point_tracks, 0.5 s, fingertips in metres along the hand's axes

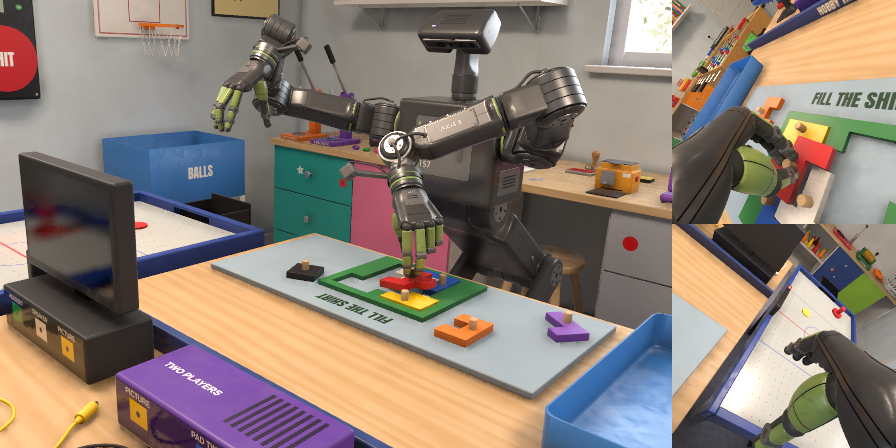R -193 -218 1398, -3 96 27, -67 18 -72, 96, tips 15 -12 123, 21 106 124, 4 106 125, -13 107 122, -28 104 102. L 132 75 1126, 7 99 15, -15 -14 98, 5, tips 15 -36 125, 24 -54 125, 6 -57 126, -10 -41 62, -21 -40 56. Base. Camera 436, 4 -96 -27
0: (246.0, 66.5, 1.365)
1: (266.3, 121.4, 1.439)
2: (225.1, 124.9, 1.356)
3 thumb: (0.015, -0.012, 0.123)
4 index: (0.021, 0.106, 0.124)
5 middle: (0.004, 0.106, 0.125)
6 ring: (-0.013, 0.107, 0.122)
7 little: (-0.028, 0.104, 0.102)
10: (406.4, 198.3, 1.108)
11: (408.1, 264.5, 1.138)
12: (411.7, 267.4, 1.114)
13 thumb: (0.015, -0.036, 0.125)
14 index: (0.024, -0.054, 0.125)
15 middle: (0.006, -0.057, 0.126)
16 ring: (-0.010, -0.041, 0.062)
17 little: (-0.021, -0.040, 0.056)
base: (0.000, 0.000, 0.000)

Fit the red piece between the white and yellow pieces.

0: (246.0, 66.6, 1.365)
1: (266.3, 121.4, 1.439)
2: (225.1, 125.0, 1.356)
10: (406.7, 202.4, 1.110)
11: (406.2, 268.2, 1.141)
12: (409.1, 271.0, 1.121)
13 thumb: (0.015, -0.041, 0.124)
14 index: (0.023, -0.051, 0.125)
15 middle: (0.007, -0.053, 0.125)
16 ring: (-0.010, -0.042, 0.061)
